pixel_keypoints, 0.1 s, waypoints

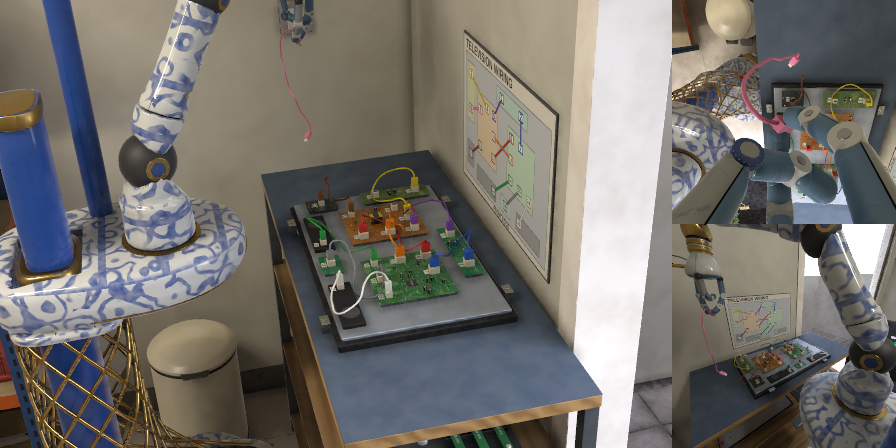R -88 -425 2095, 0 85 53, 95 17 -27, 17, tips 0 28 102, 11 1 149, -9 -1 147. Base. Camera 1053, -6 -87 -49

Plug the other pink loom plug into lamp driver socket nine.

R468147505463218508471222508t500500499i488498495m512498494 B500500500
